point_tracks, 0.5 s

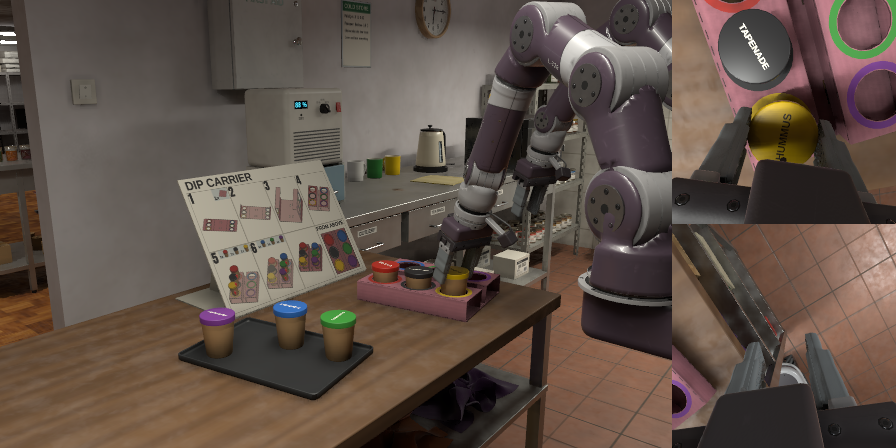R 451 -36 1417, -13 87 48, 89 -11 44, 40. L 235 98 1185, -15 85 50, 87 -12 48, 59. Base. Camera 447, -1 -97 -23
0: (538.7, 161.6, 1.359)
1: (514.8, 209.2, 1.403)
2: (533.5, 206.6, 1.430)
10: (468.6, 220.5, 1.126)
11: (467.6, 268.8, 1.204)
12: (437.1, 275.2, 1.166)
base: (0.000, 0.000, 0.000)

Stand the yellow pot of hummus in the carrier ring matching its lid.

0: (538.9, 161.6, 1.359)
1: (514.9, 209.1, 1.403)
2: (533.6, 206.5, 1.429)
10: (468.7, 226.5, 1.128)
11: (466.5, 274.5, 1.205)
12: (438.3, 280.6, 1.170)
